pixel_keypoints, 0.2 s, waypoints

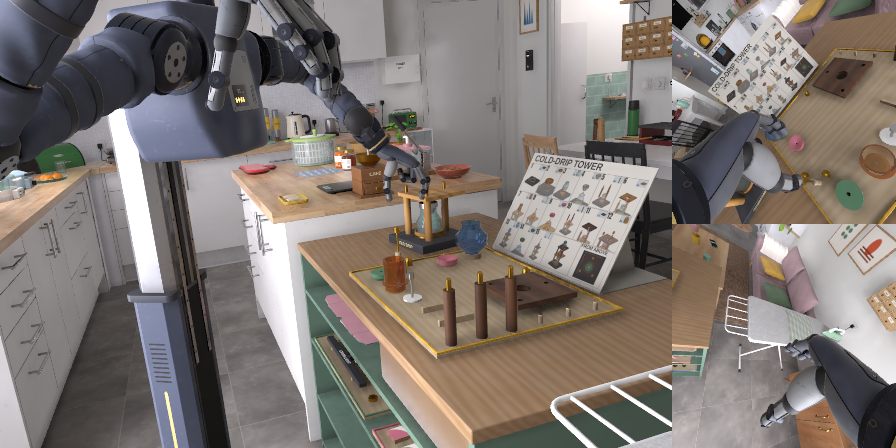R -61 -124 510, 9 97 24, 96 -3 -26, 96, tips 15 -12 123, 21 106 124, 4 106 125, -13 107 122, -28 104 102. L 178 -74 1381, 9 97 24, -100 7 7, 65, tips 15 -6 124, 24 -87 125, 6 -87 125, -10 -40 66, -22 -39 59. Base. Camera 496, -9 -97 -24

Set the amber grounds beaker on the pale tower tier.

R420118500 L560407475544479478582476473t500501500i500500500m500499500r500500500l500500500 B500500500
